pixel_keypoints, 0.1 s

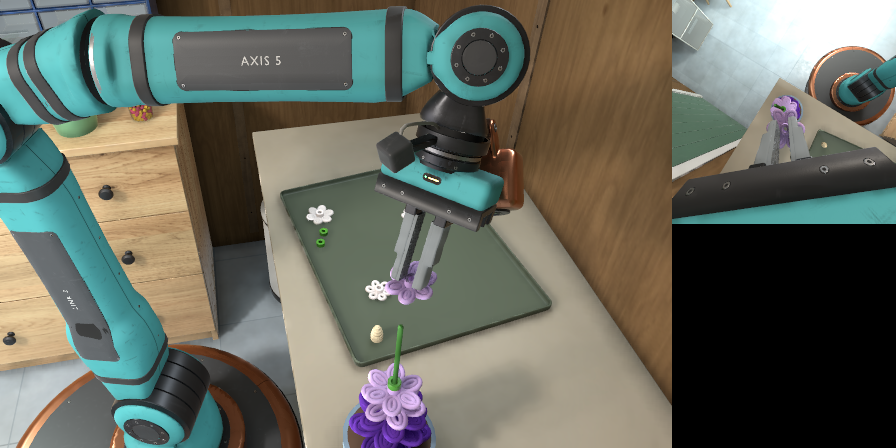R 79 50 625, -23 91 35, -83 -37 43, 14. Camera 785, -1 -74 -67

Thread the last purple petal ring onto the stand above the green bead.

R605426481584599483558581481
